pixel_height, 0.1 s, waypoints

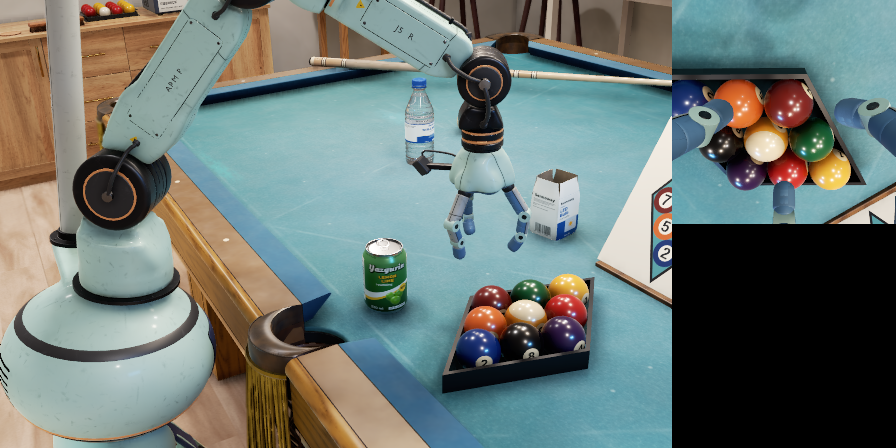R 192 513 1013, 1 100 -1, 76 -1 65, 80, tips 0 -48 147, 41 24 147, -42 24 147. Base. Camera 664, -2 42 91, 100 6 0

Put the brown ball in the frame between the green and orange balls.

R470228169502499501501t500499500i501500500m500500500 B500500500
